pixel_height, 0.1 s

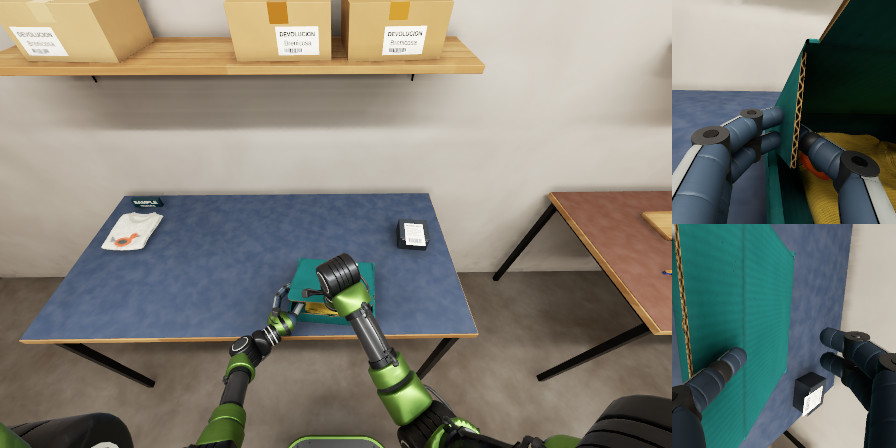R -12 720 423, -10 71 70, -10 -71 70, 62, tips 0 -41 146, 12 38 147, -12 39 146. L -143 843 464, 21 -4 98, 98 2 -21, 0, tips 0 8 145, 12 -8 147, -12 -8 146. Base. Head 0 48. Camera 953, 0 74 67, 100 0 0

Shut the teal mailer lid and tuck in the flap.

R331280236500500500499t500501499i500499500m500500500 L292289106497500500500t500492497i500504499m500508496 B500500500
